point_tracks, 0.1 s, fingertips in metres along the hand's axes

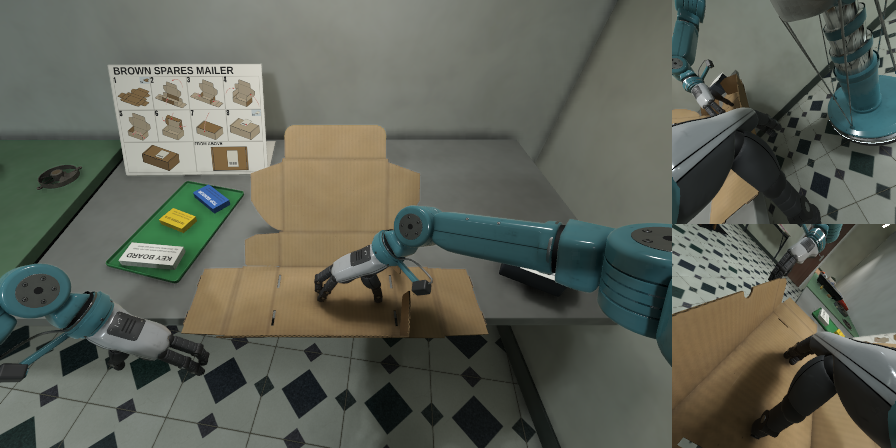R 27 146 655, -3 70 71, -100 -5 2, 96, tips 15 -10 123, 21 104 125, 5 103 125. L -294 238 544, -6 71 70, -100 -4 -4, 96, tips 16 20 119, 21 -113 120, 4 -113 121. Base. Head 0 45. Camera 1379, 0 -71 -70
0: (352.4, 258.0, 0.570)
1: (377.3, 297.0, 0.654)
2: (319.8, 293.6, 0.656)
3 thumb: (0.015, -0.010, 0.123)
4 index: (0.021, 0.104, 0.125)
5 middle: (0.005, 0.103, 0.125)
10: (132.4, 331.0, 0.460)
11: (124.3, 364.3, 0.542)
12: (194.8, 366.2, 0.546)
13 thumb: (0.016, 0.020, 0.119)
14 index: (0.021, -0.113, 0.120)
15 middle: (0.004, -0.113, 0.121)
base: (0.000, 0.000, 0.000)
head: (-0.002, 0.780)

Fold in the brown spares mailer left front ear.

0: (351.3, 262.1, 0.579)
1: (378.0, 300.1, 0.661)
2: (321.2, 297.7, 0.666)
3 thumb: (0.014, -0.009, 0.123)
4 index: (0.021, 0.104, 0.124)
5 middle: (0.002, 0.108, 0.127)
10: (143.9, 331.3, 0.463)
11: (134.5, 364.3, 0.545)
12: (204.3, 366.4, 0.549)
13 thumb: (0.015, 0.016, 0.120)
14 index: (0.021, -0.109, 0.121)
15 middle: (0.004, -0.112, 0.121)
head: (0.000, 0.780)
